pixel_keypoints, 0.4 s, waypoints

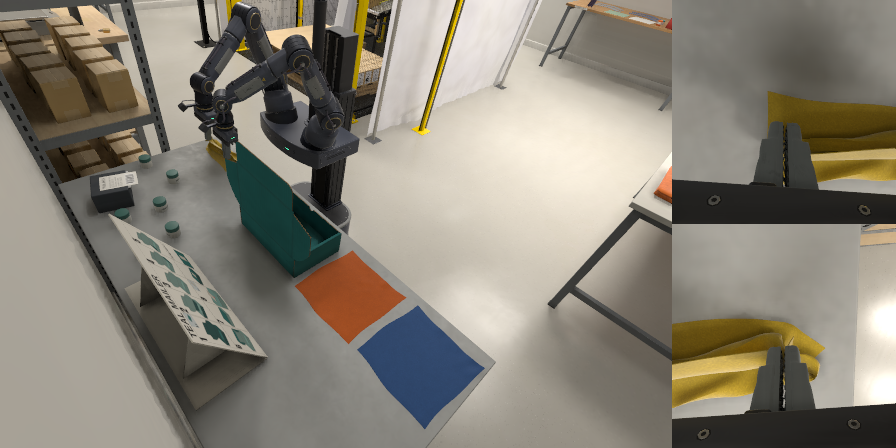R -538 -367 1499, -14 74 66, -67 -56 49, 2. L -432 -271 1412, -14 73 67, -67 -57 48, 1. Base. Camera 885, 10 -72 -69

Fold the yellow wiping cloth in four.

R375311492375354489374352486 L396336492393380485395381488 B500500500
